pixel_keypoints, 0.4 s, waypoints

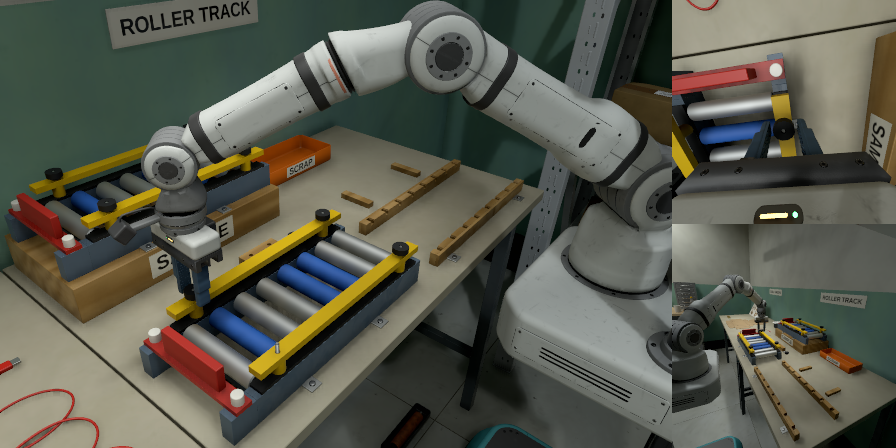R -221 103 813, -2 85 52, -74 -36 56, 37. Base. Camera 622, 2 -85 -52

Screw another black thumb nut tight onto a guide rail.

R348500500364608504352589496 B500500500
